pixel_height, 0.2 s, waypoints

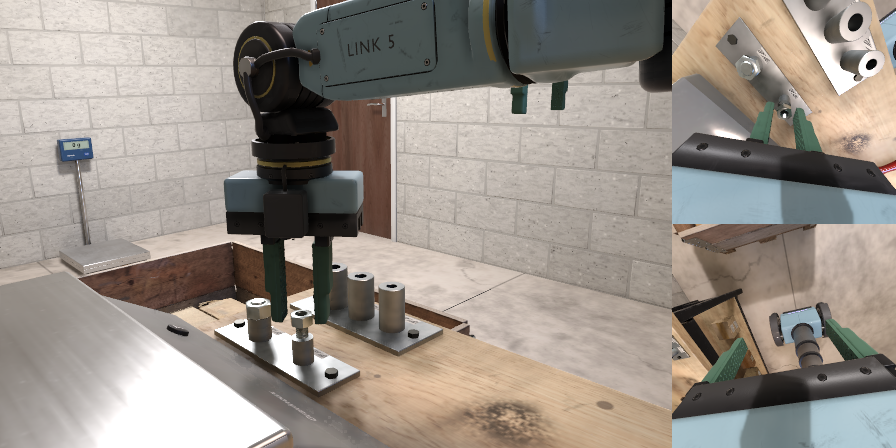R 318 35 878, 0 100 0, 74 0 67, 110. L -38 192 462, 0 100 1, 99 1 -16, 28. Camera 251, -1 24 97, 100 3 0

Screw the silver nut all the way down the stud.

R538103216 L300306059501440500500
